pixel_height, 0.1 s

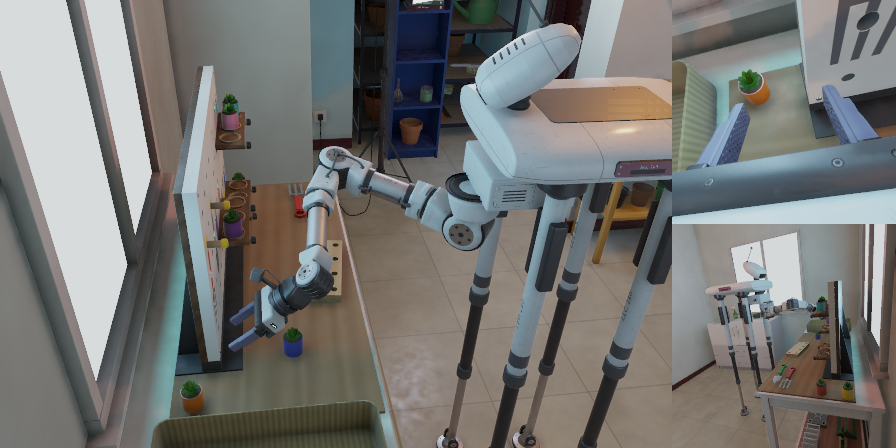R -220 955 1006, -79 60 -9, -12 0 99, 72. Base. Camera 1116, 0 55 83, 100 0 0

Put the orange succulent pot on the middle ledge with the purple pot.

R224354128499500502500
